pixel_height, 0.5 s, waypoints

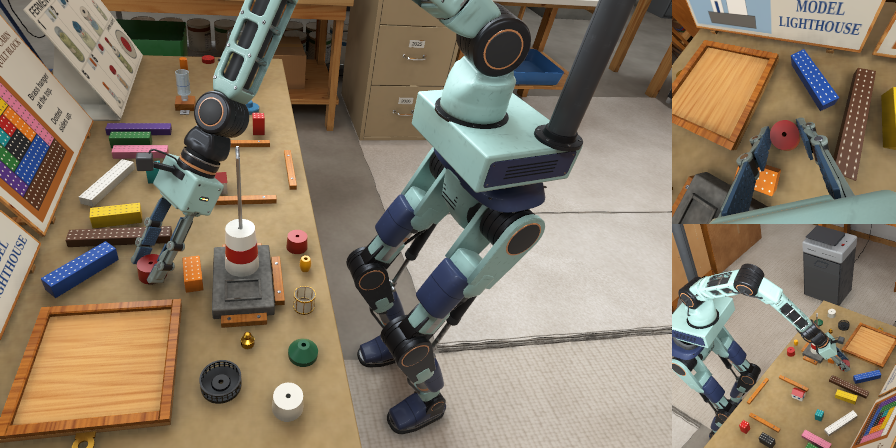R -262 613 606, -41 83 -38, -69 0 73, 46. Camera 644, 6 64 77, 100 -9 0

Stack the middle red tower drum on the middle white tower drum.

R166177212500455500490
